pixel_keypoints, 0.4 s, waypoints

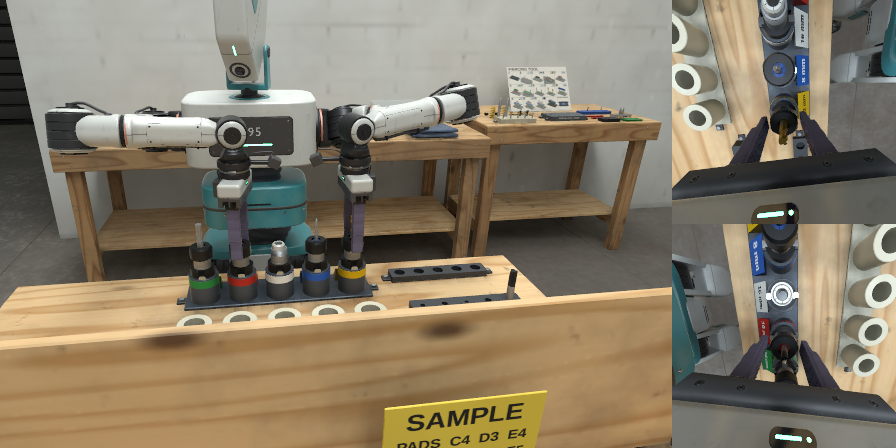R -214 52 1102, -1 92 39, -3 39 -92, 60. L 39 38 1140, -1 92 39, -22 -38 90, 58. Base. Camera 611, 1 -92 -39

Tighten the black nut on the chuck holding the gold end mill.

R400458500405528484402539517 L517450500514518485518528516 B500500500
